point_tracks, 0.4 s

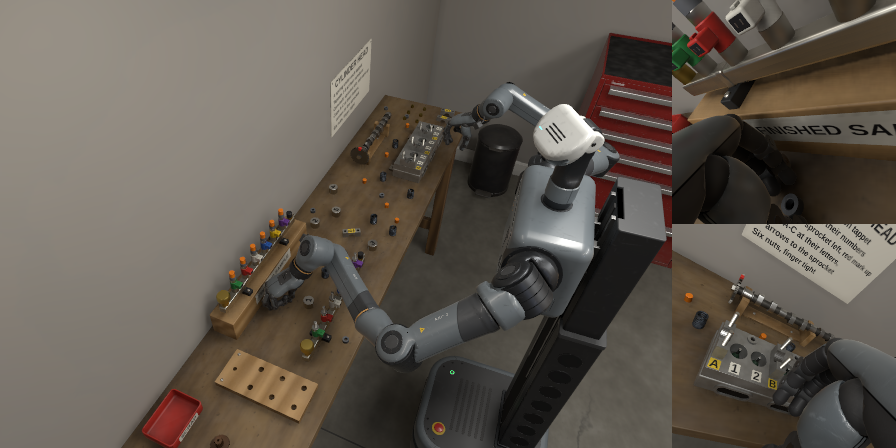R 415 -280 1745, -1 72 70, -71 -49 50, 36, tips 17 21 123, 26 73 125, 6 73 124, -13 40 66. L -157 221 1448, 1 70 71, 94 -25 24, 28, tips 17 -25 124, 25 -69 125, 6 -69 124, -13 -40 67. Base. Camera 1194, 0 -71 -71
0: (460.9, 112.3, 1.661)
1: (461.4, 145.8, 1.731)
2: (448.0, 139.1, 1.759)
3: (0.017, 0.021, 0.123)
4: (0.026, 0.073, 0.125)
5: (0.006, 0.073, 0.124)
6: (-0.013, 0.040, 0.066)
10: (276.8, 273.3, 1.363)
11: (288.5, 297.3, 1.454)
12: (272.4, 302.1, 1.443)
13: (0.017, -0.025, 0.124)
14: (0.025, -0.069, 0.125)
15: (0.006, -0.069, 0.124)
16: (-0.013, -0.040, 0.067)
base: (0.000, 0.000, 0.000)

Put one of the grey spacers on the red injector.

0: (460.9, 112.3, 1.661)
1: (461.4, 145.8, 1.730)
2: (447.9, 139.1, 1.759)
3: (0.017, 0.020, 0.123)
4: (0.026, 0.072, 0.125)
5: (0.006, 0.074, 0.124)
6: (-0.013, 0.040, 0.067)
10: (277.1, 273.5, 1.364)
11: (286.2, 298.2, 1.453)
12: (274.7, 301.6, 1.445)
13: (0.017, -0.031, 0.124)
14: (0.025, -0.061, 0.125)
15: (0.006, -0.061, 0.124)
